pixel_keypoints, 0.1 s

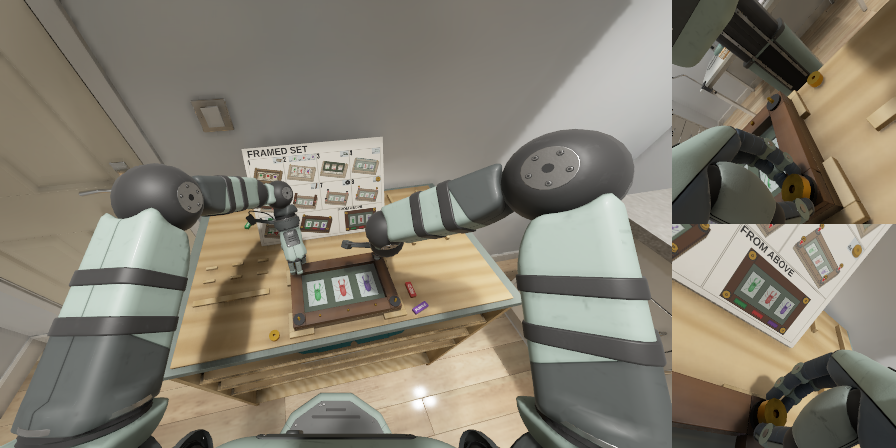R 123 84 652, 0 68 73, 33 -69 65, 17, tips 12 24 104, 20 53 105, 5 54 105, -8 35 48. L -115 116 621, 0 68 73, -39 -67 63, 17, tips 13 -25 104, 20 -54 105, 6 -54 105, -8 -35 47. Base. Head 0 47. Camera 1449, 0 -68 -74

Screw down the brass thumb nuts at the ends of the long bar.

R547499500538545510543538490t503517494i499492498m500489495r500501499 L451520499458556492457566505t502482494i498510497m500509497r500500499 B500500500
